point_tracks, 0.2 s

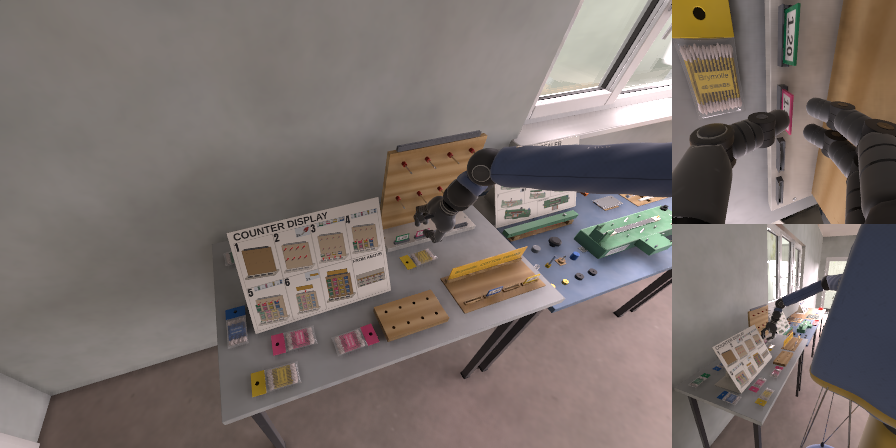R 309 21 1035, -9 39 91, -27 -89 36, 16, tips 0 -6 174, 15 32 178, -15 33 178. Base. Camera 1596, 0 -71 -71
0: (439.4, 214.4, 0.925)
1: (427.1, 233.9, 1.028)
2: (423.2, 224.4, 1.041)
3: (0.000, -0.006, 0.174)
4: (0.015, 0.032, 0.178)
5: (-0.015, 0.033, 0.178)
base: (0.000, 0.000, 0.000)

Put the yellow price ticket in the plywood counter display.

0: (442.6, 214.6, 0.903)
1: (430.5, 235.1, 1.005)
2: (425.5, 226.0, 1.018)
4: (0.015, 0.033, 0.178)
base: (0.000, 0.000, 0.001)
